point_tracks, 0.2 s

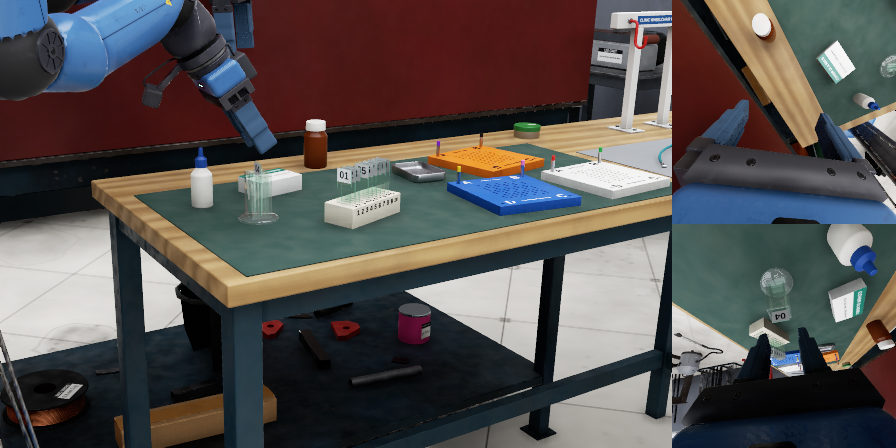R -109 -120 1211, 48 74 47, -42 -28 86, 40. L -166 -298 1447, 6 94 34, -18 35 -92, 94. Camera 1230, 1 -95 -30
0: (210.3, 66.1, 1.155)
1: (264.7, 141.1, 1.186)
2: (250.0, 133.0, 1.237)
10: (228.5, -29.7, 1.405)
11: (225.6, 50.4, 1.394)
12: (245.0, 39.5, 1.499)

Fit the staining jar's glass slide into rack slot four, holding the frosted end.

0: (211.0, 72.5, 1.157)
1: (265.3, 147.2, 1.187)
2: (250.6, 138.8, 1.239)
10: (228.5, -29.7, 1.405)
11: (225.7, 50.4, 1.394)
12: (245.0, 39.5, 1.499)
